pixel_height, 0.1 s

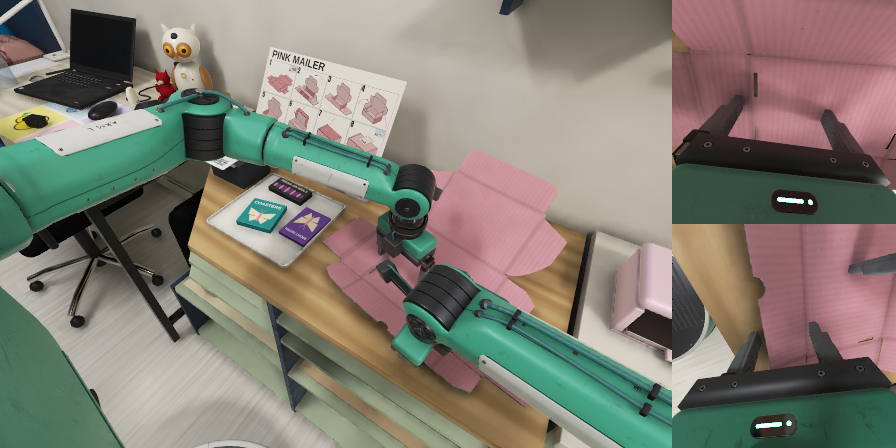R 148 552 282, 8 96 27, 66 -25 71, 64. L 144 560 451, 7 100 5, 61 0 -79, 104. Base. Camera 575, 1 70 72, 100 -1 0

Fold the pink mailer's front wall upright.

R420333024501500498500 L399270000499501500499 B500500500
